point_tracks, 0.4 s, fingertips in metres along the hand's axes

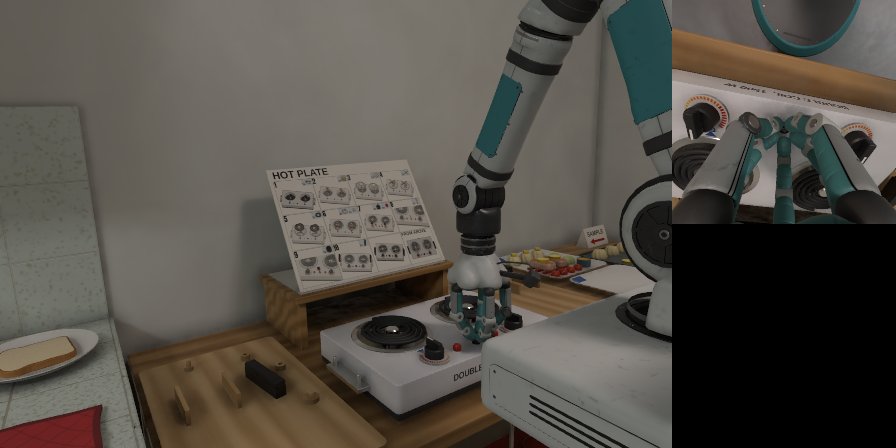R 260 196 825, 5 98 18, -98 1 22, 14, tips 0 -15 147, 14 -5 147, 9 12 147, -9 12 147, -14 -4 147. Base. Camera 446, -5 -98 -18
0: (476.8, 266.4, 0.804)
1: (486.3, 330.0, 0.821)
2: (466.9, 329.2, 0.828)
3 thumb: (0.000, -0.015, 0.147)
4 index: (0.014, -0.005, 0.147)
5 middle: (0.009, 0.012, 0.147)
6 ring: (-0.009, 0.012, 0.147)
7 little: (-0.014, -0.004, 0.147)
base: (0.000, 0.000, 0.000)

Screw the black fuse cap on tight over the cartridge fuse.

0: (479.4, 247.4, 0.872)
1: (494.1, 306.3, 0.889)
2: (464.1, 306.2, 0.897)
3 thumb: (0.000, -0.027, 0.147)
4 index: (0.024, -0.008, 0.147)
5 middle: (0.016, 0.021, 0.147)
6 ring: (-0.015, 0.021, 0.147)
7 little: (-0.026, -0.008, 0.147)
